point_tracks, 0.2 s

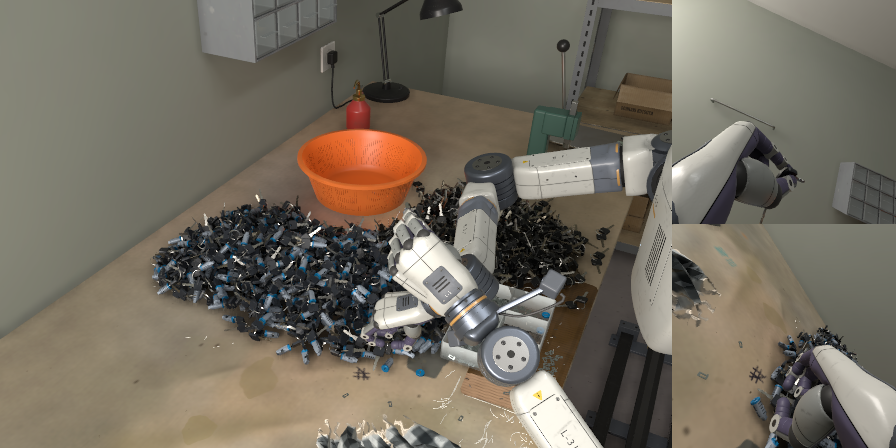R 93 226 1236, -13 71 69, -99 -17 -2, 2, tips 18 34 104, 19 60 106, 6 43 72, -10 40 64, -21 39 58. L 104 -7 918, -24 -56 79, 68 49 55, 0, tips 15 -38 124, 16 -52 125, 6 -45 63, -10 -43 56, -22 -42 50. Base. Camera 908, 1 -84 -54
0: (398.6, 305.5, 1.153)
1: (391.7, 346.9, 1.236)
2: (379.6, 345.0, 1.236)
3: (0.018, 0.034, 0.104)
4: (0.019, 0.060, 0.106)
5: (0.006, 0.043, 0.072)
6: (-0.010, 0.040, 0.064)
7: (-0.021, 0.039, 0.058)
10: (443.0, 272.4, 0.823)
11: (415.3, 221.5, 0.923)
12: (406.3, 214.3, 0.912)
13: (0.015, -0.038, 0.124)
14: (0.016, -0.052, 0.125)
15: (0.006, -0.045, 0.063)
16: (-0.010, -0.043, 0.056)
17: (-0.022, -0.042, 0.050)
base: (0.000, 0.000, 0.000)

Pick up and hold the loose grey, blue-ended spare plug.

0: (403.8, 316.4, 1.162)
1: (390.0, 355.8, 1.246)
2: (379.3, 353.9, 1.243)
3: (0.018, 0.033, 0.104)
4: (0.019, 0.059, 0.105)
5: (0.006, 0.044, 0.073)
6: (-0.010, 0.041, 0.065)
7: (-0.020, 0.039, 0.058)
10: (443.0, 272.4, 0.823)
11: (415.3, 221.4, 0.923)
12: (406.3, 214.2, 0.912)
13: (0.020, -0.063, 0.113)
14: (0.022, -0.026, 0.111)
16: (-0.011, -0.043, 0.056)
